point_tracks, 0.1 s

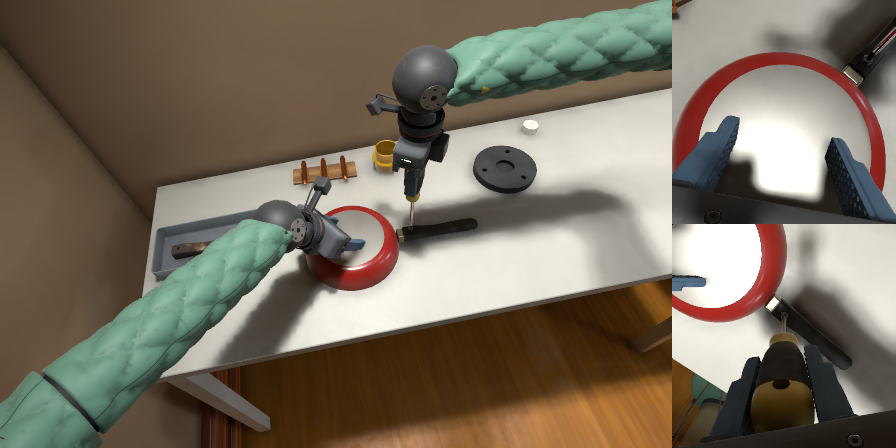R 143 -77 697, 10 58 81, 45 -75 49, 33. L 20 19 792, 54 6 84, 68 56 -48, 70. Base. Camera 716, -10 -58 -81
0: (418.7, 129.1, 0.601)
1: (408.5, 191.0, 0.685)
2: (418.6, 170.7, 0.710)
10: (309.9, 229.1, 0.691)
11: (360.0, 244.8, 0.770)
12: (329.8, 220.0, 0.813)
base: (0.000, 0.000, 0.000)

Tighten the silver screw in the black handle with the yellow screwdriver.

0: (418.9, 131.1, 0.604)
1: (410.1, 184.7, 0.698)
2: (417.7, 178.8, 0.705)
10: (311.1, 230.8, 0.695)
11: (360.5, 246.6, 0.775)
12: (330.5, 222.0, 0.818)
